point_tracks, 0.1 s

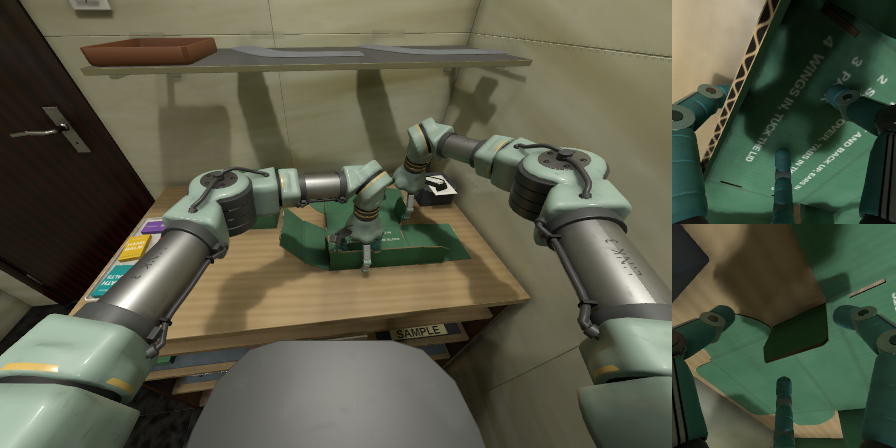R 211 -69 743, -2 58 82, -84 43 -32, 97, tips 0 -57 146, 49 28 146, -49 28 147. L 72 82 646, 1 71 70, -91 -29 30, 84, tips 0 51 147, 44 -25 146, -42 -25 147. Base. Head 0 43. Camera 518, 0 -73 -68
0: (409.9, 174.2, 0.645)
1: (412.5, 194.7, 0.762)
2: (385.6, 209.2, 0.724)
3: (0.000, -0.057, 0.146)
4: (0.049, 0.028, 0.146)
5: (-0.049, 0.028, 0.147)
10: (363.8, 221.4, 0.562)
11: (343.4, 245.8, 0.662)
12: (377.9, 257.9, 0.631)
13: (0.000, 0.051, 0.147)
14: (0.044, -0.025, 0.146)
15: (-0.042, -0.025, 0.147)
base: (0.000, 0.000, 0.000)
head: (0.001, 0.751)

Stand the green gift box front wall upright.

0: (409.7, 174.4, 0.647)
1: (412.3, 194.8, 0.764)
2: (385.5, 209.3, 0.726)
3: (0.000, -0.057, 0.147)
4: (0.050, 0.029, 0.147)
10: (362.7, 225.4, 0.576)
11: (342.2, 249.4, 0.675)
12: (377.1, 261.8, 0.641)
13: (0.000, 0.051, 0.148)
14: (0.041, -0.024, 0.147)
15: (-0.052, -0.025, 0.149)
